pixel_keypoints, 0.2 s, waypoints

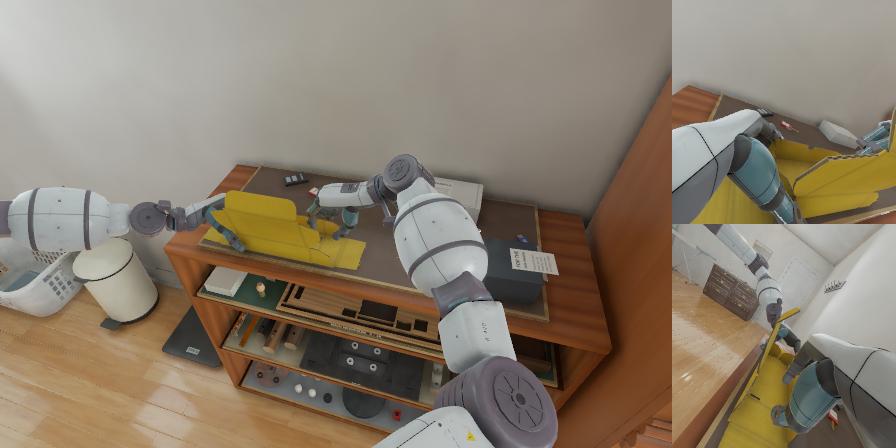R -25 12 922, -28 62 73, -91 -42 1, 23, tips 21 28 153, 22 89 155, 9 55 93. L -223 5 1007, 87 48 12, -30 70 -64, 115, tips 20 16 151, 30 -123 155, 6 -115 156. Base. Camera 715, -5 -74 -68

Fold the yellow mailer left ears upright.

R520465490505516492490503487t500500500i500500500m499500500 L376470502406526508425480497t500480505i500511502m500514498 B500500500
